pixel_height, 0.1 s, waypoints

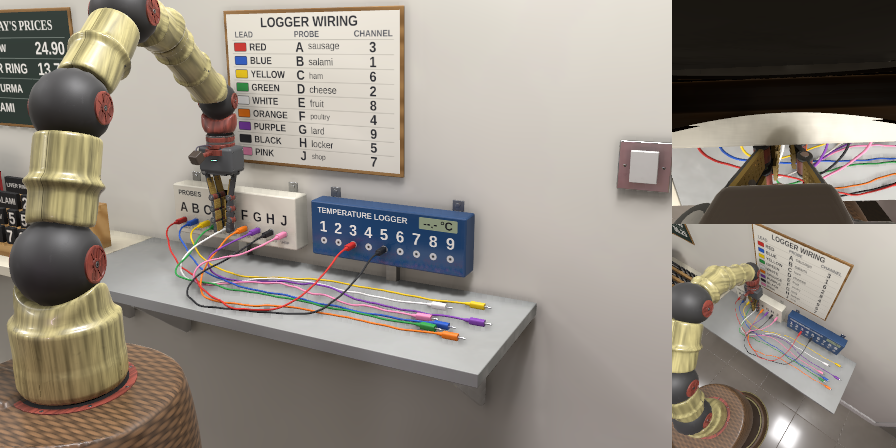R -263 456 1609, -1 100 -1, 87 0 -50, 11. Base. Camera 549, -1 28 96, 100 3 0

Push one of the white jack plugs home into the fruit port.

R225222093503499499511 B501500500
